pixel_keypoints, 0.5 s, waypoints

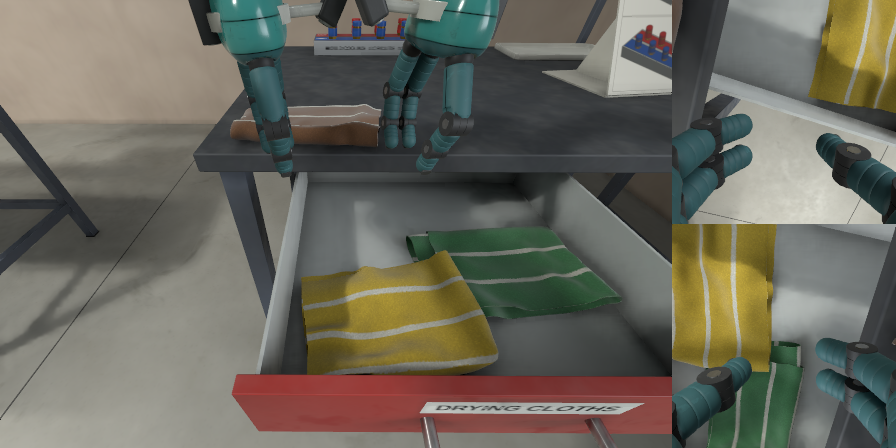R 84 -85 306, -10 78 62, -25 -63 74, 42, tips 0 -30 146, 12 29 147, -12 29 147. L -62 -82 307, 8 75 65, 27 61 -74, 42, tips 0 30 146, 12 -29 147, -12 -29 147. Base. Head 0 42. Camera 1041, 0 -74 -67

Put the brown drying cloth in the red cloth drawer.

R563122626549322621530293607t500500500i500500500m500500500 L385126635421322635419298602t500500500i500500500m500500500 B500500500 E500499
